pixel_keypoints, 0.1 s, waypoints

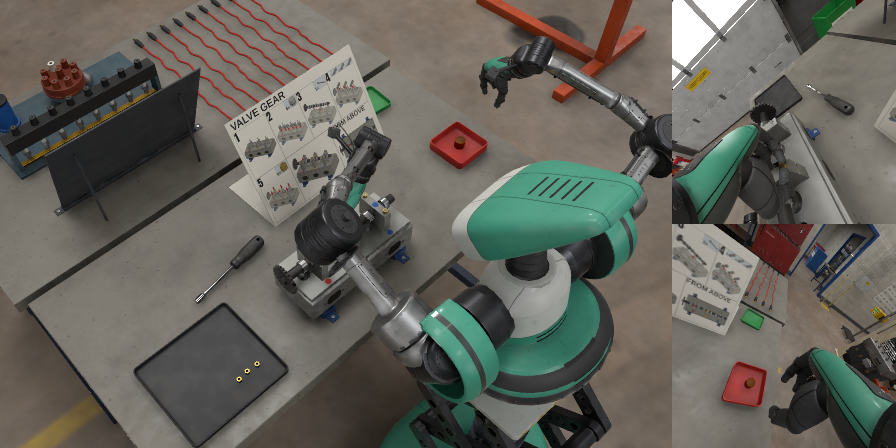R 384 -316 1682, 2 61 79, -43 -71 55, 23, tips 15 21 125, 15 73 125, 6 44 74, -10 40 66, -21 39 59. L -2 -5 1577, 2 61 80, 71 -57 42, 0, tips 18 -35 106, 18 -57 108, 7 -44 65, -10 -42 58, -21 -42 52. Base. Camera 1404, -2 -61 -80

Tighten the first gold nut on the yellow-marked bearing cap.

R661250500657315501649302499t500500500i500500500m501500499r500500500l501500500 L495445500499495497494495503t500495498i502507496m500499499r500499499l500500499 B500500500
